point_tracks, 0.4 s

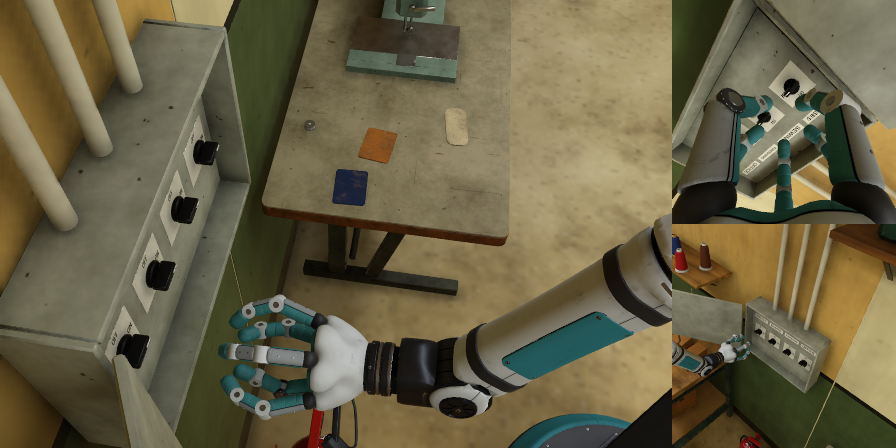R -111 150 764, -98 -7 17, -6 -76 -65, 54, tips 0 -35 147, 33 -11 147, 21 28 147, -21 28 147, -33 -11 147. Camera 2004, 0 -58 -82
0: (341.2, 363.0, 0.744)
1: (244.3, 371.2, 0.788)
2: (234.7, 331.0, 0.740)
3: (0.000, -0.035, 0.147)
4: (0.033, -0.011, 0.147)
5: (0.021, 0.028, 0.147)
6: (-0.021, 0.028, 0.147)
7: (-0.033, -0.011, 0.147)

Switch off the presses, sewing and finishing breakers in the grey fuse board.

0: (331.2, 379.0, 0.752)
1: (230.1, 385.6, 0.783)
2: (228.5, 339.4, 0.743)
4: (0.034, -0.011, 0.147)
6: (-0.021, 0.029, 0.147)
7: (-0.034, -0.011, 0.147)
